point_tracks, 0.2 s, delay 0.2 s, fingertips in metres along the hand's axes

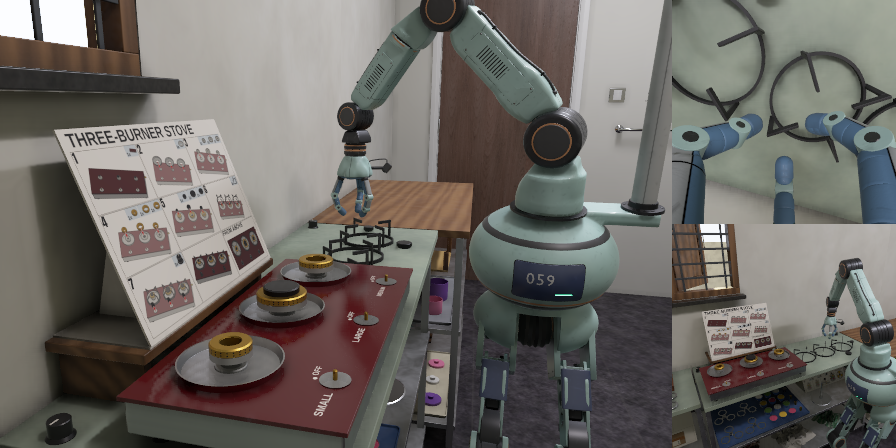R 50 -38 1444, 0 98 22, -34 20 -92, 44, tips 0 -30 146, 26 15 147, -26 15 146. Base. Camera 408, 0 -97 -23
0: (354.0, 165.2, 1.418)
1: (357.0, 207.1, 1.474)
2: (349.7, 211.3, 1.415)
3 thumb: (0.000, -0.030, 0.146)
4 index: (0.026, 0.015, 0.147)
5 middle: (-0.026, 0.015, 0.146)
base: (0.000, 0.000, 0.000)

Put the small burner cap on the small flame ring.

0: (361.0, 163.0, 1.516)
1: (363.7, 202.3, 1.573)
2: (357.1, 206.2, 1.514)
4 index: (0.026, 0.015, 0.146)
